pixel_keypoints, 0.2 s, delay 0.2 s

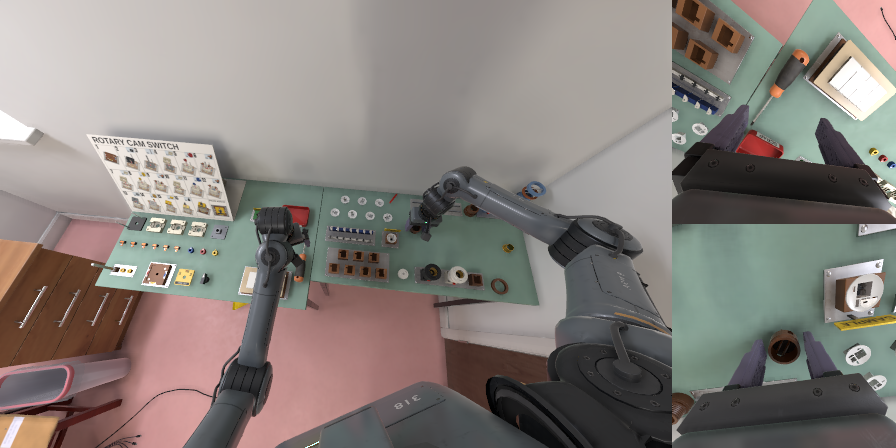R 304 14 854, 0 39 92, -100 -8 3, 53. L -143 75 722, 0 39 92, -94 31 -13, 94. Base. Camera 821, 0 -39 -92

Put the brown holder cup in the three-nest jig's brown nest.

R590485505585505505571504504 B500500500
